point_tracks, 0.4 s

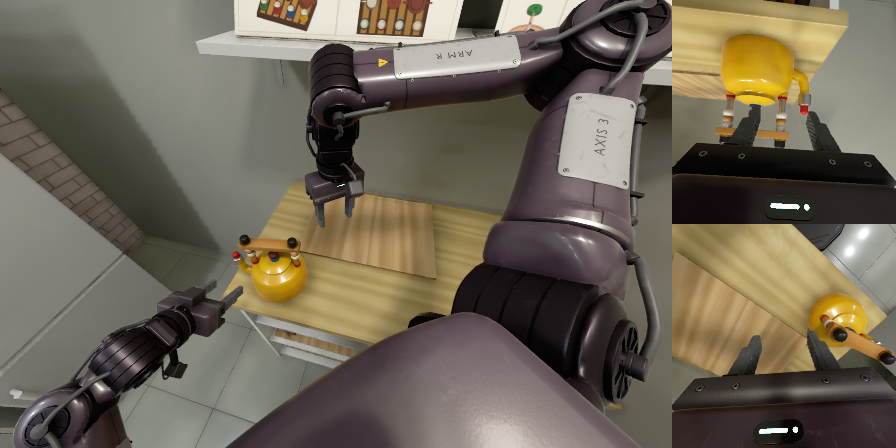R -2 -18 520, 0 67 74, -89 33 -31, 60. L -262 152 527, 18 -21 96, -97 -17 15, 60. Base. Head -35 48. Camera 648, 0 -67 -74
0: (334.0, 171.8, 0.431)
1: (349.0, 209.9, 0.532)
2: (318.4, 221.0, 0.507)
10: (180.6, 319.6, 0.412)
11: (208.6, 284.0, 0.533)
12: (239.1, 291.4, 0.521)
base: (0.000, 0.000, 0.000)
head: (-0.612, 0.837)

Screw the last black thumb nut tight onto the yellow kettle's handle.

0: (333.9, 171.9, 0.431)
1: (349.0, 209.9, 0.532)
2: (318.4, 221.0, 0.508)
10: (179.3, 321.5, 0.409)
11: (208.1, 285.2, 0.530)
12: (238.7, 292.7, 0.518)
head: (-0.610, 0.837)
